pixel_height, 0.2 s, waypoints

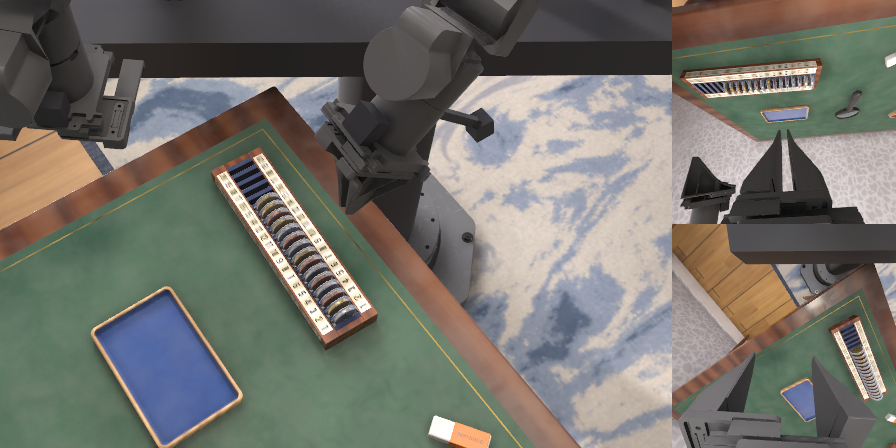R -235 703 546, -1 100 2, 100 1 -7, 75. L 38 712 432, -57 73 -36, 55 1 -84, 8. Camera 858, 3 87 50, 100 -3 0

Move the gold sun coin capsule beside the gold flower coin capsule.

R090100154500502500500 L351203142500501499501
